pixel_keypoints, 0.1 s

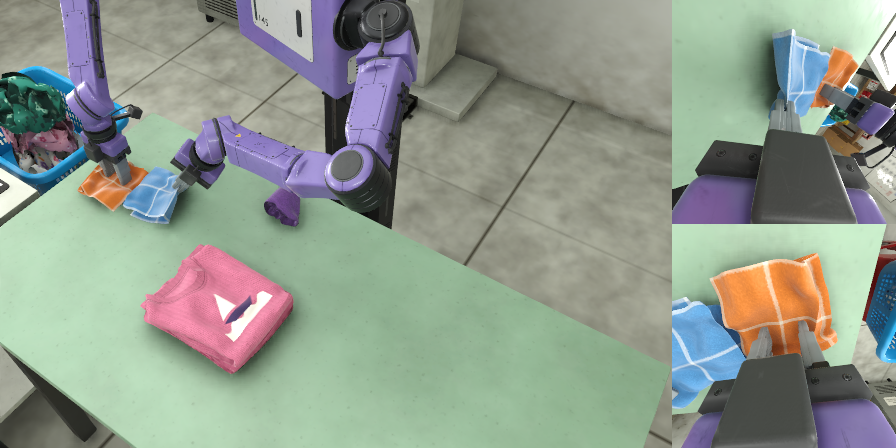R -507 -116 1442, 0 65 76, -84 -41 35, 40. L -341 -89 1367, -56 38 74, -77 -58 -28, 2. Base. Camera 1835, 0 -65 -76

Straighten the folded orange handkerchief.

R270369500294435500276420500 L371407502345440502351446500 B500500500
